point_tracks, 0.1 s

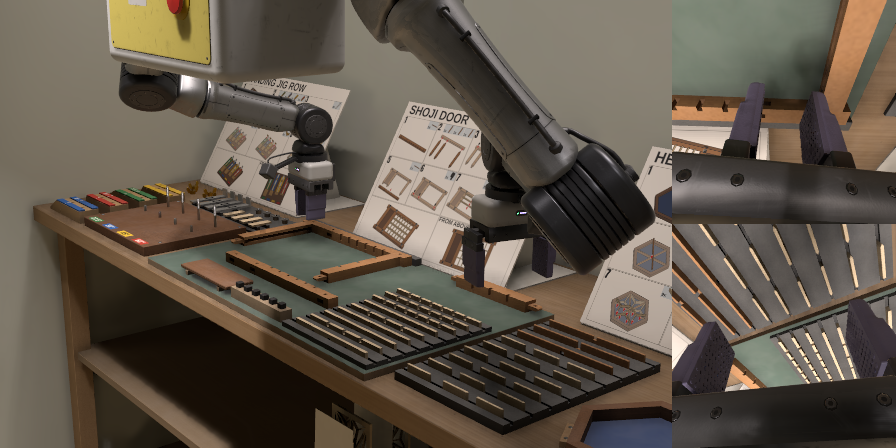R 232 62 1362, 1 96 27, -93 10 -35, 94. L -50 -26 1990, 0 96 27, -47 -23 85, 32. Base. Camera 581, -1 -96 -27
0: (511.3, 182.2, 1.330)
1: (544.2, 264.2, 1.382)
2: (470.1, 274.4, 1.343)
10: (309.0, 149.7, 1.958)
11: (303.6, 206.9, 2.012)
12: (315.7, 212.9, 1.967)
base: (0.000, 0.000, 0.000)

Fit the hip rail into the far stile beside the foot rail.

0: (511.5, 182.2, 1.330)
1: (544.4, 264.1, 1.382)
2: (470.3, 274.3, 1.343)
10: (328.9, 150.7, 1.913)
11: (325.0, 208.9, 1.969)
12: (333.6, 215.5, 1.921)
